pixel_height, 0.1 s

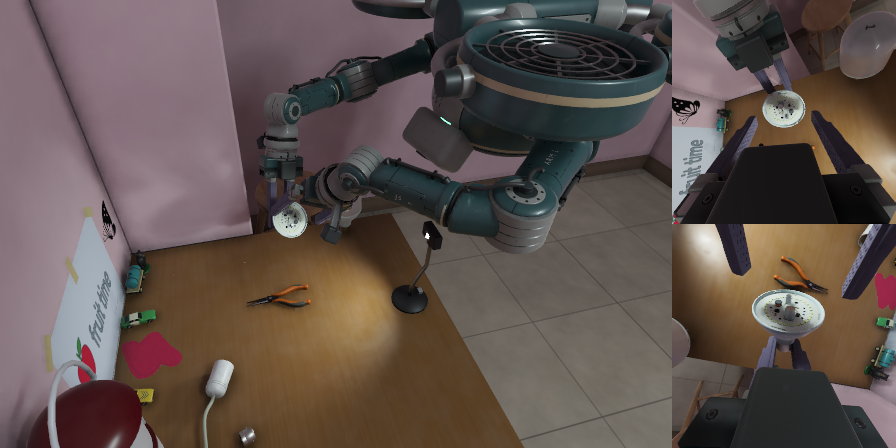R -118 588 716, -7 93 -35, -88 -23 -42, 20. L -71 523 657, -48 74 48, 88 42 23, 80. Camera 678, 0 64 77, 100 0 0

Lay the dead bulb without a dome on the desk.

R278220091500500500480 L293217137499499501500
